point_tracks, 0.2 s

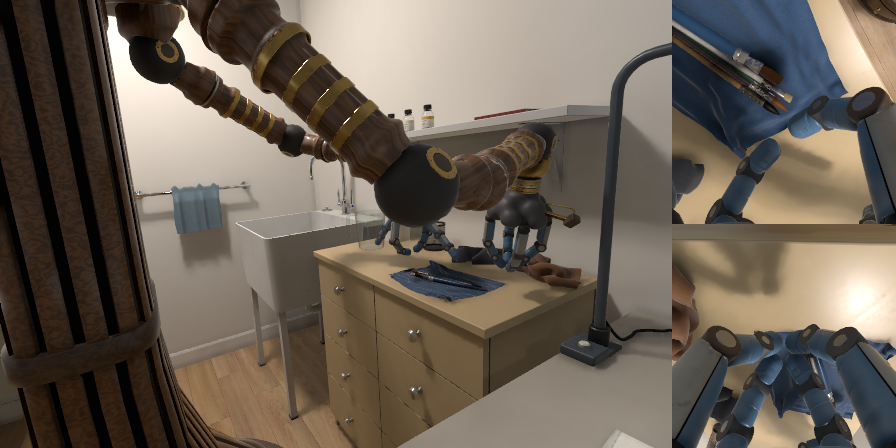R 416 91 810, 3 92 39, -97 -8 25, 12, tips 0 -16 179, 16 0 179, 0 16 179, -16 0 179. L 225 86 995, 10 98 15, -81 17 -57, 17, tips 0 19 163, 146 0 158, 0 -18 163, -146 0 157. Base. Camera 494, -7 -98 -18
0: (517.8, 214.2, 0.764)
1: (515.8, 261.5, 0.806)
2: (501.4, 260.1, 0.814)
3: (0.000, -0.016, 0.179)
4: (0.016, 0.000, 0.179)
5: (0.000, 0.016, 0.179)
6: (-0.016, 0.000, 0.179)
10: (408.8, 211.8, 0.976)
11: (407.0, 253.5, 0.984)
12: (415.6, 250.7, 1.005)
13: (0.000, 0.019, 0.163)
14: (0.146, 0.000, 0.158)
15: (0.000, -0.018, 0.163)
16: (-0.146, 0.000, 0.157)
base: (0.000, 0.000, 0.000)

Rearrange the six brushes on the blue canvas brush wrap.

0: (517.8, 214.3, 0.764)
1: (515.8, 261.5, 0.807)
2: (501.4, 260.2, 0.814)
5: (0.000, 0.015, 0.179)
10: (408.2, 207.4, 0.984)
11: (405.3, 248.6, 0.995)
12: (415.2, 246.2, 1.012)
15: (0.000, -0.018, 0.162)
16: (-0.146, 0.000, 0.158)
